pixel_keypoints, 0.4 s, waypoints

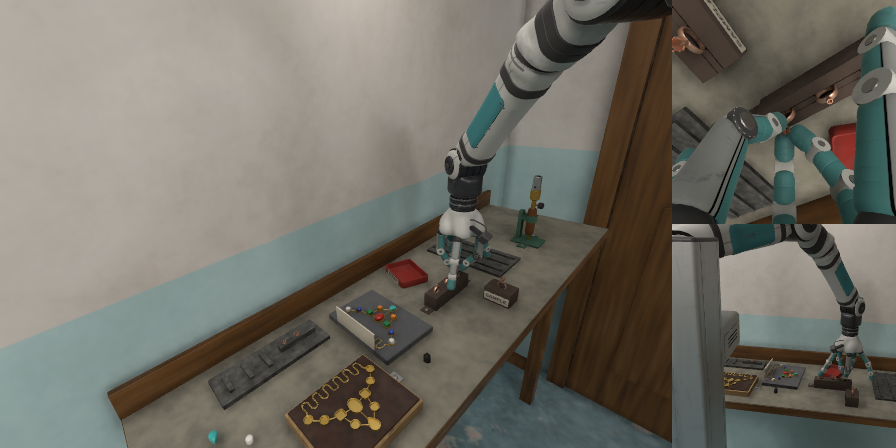R 303 99 792, 9 91 39, -69 -23 69, 6, tips 0 -10 146, 95 -31 143, 7 10 146, -6 9 146, -89 -29 145. Base. Camera 501, -9 -91 -40

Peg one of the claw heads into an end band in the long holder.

R624494502624562505617559499t500507496i505498497m495493496r506494495l500500500 B500500500
